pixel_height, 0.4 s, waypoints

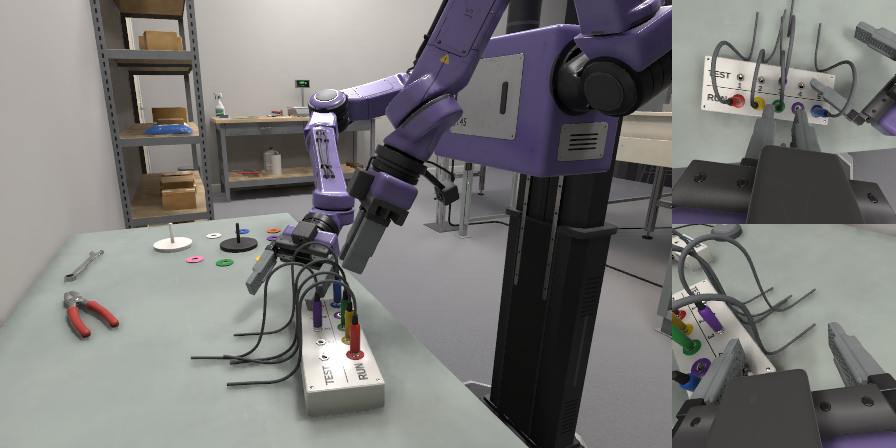R -87 288 603, -38 44 -81, -92 -8 39, 93. L 21 208 537, -42 90 -5, -12 0 99, 22. Camera 344, 0 28 96, 100 1 0

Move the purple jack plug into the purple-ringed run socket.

R280301038504500501501 L313298083500500500500
